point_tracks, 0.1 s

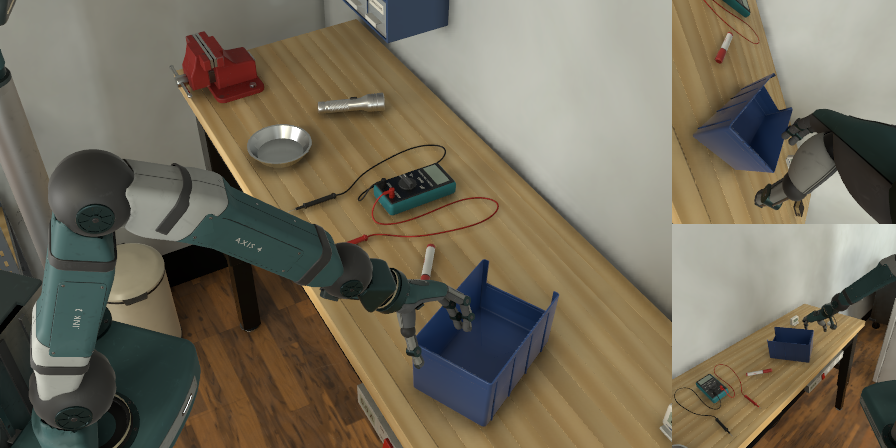R 159 179 1277, 36 85 39, 72 -51 46, 83, tips 15 -2 124, 21 95 125, 4 96 125. Camera 1196, -5 -73 -68
0: (413.6, 274.9, 1.231)
1: (416.0, 359.3, 1.254)
2: (460.7, 320.6, 1.301)
3: (0.015, -0.002, 0.124)
4: (0.021, 0.095, 0.125)
5: (0.004, 0.096, 0.125)

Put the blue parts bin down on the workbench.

0: (397.1, 268.7, 1.214)
1: (399.3, 354.6, 1.236)
2: (445.6, 315.3, 1.284)
3: (0.015, -0.003, 0.124)
4: (0.021, 0.097, 0.125)
